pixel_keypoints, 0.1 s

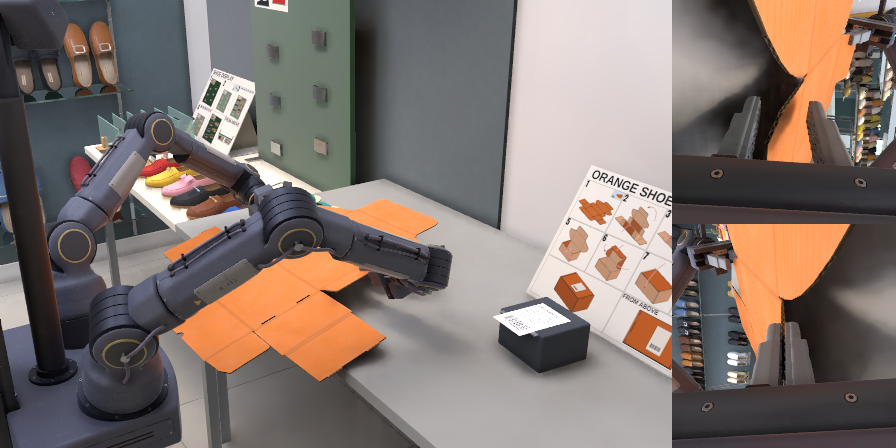R 64 96 1560, -49 7 87, 40 90 15, 2. L -122 17 1832, 54 60 -59, 0 -71 -71, 37. Base. Camera 738, -1 -93 -37

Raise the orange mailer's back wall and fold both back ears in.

R562565500529562500531572500 L426461496449500503449510490 B500500500
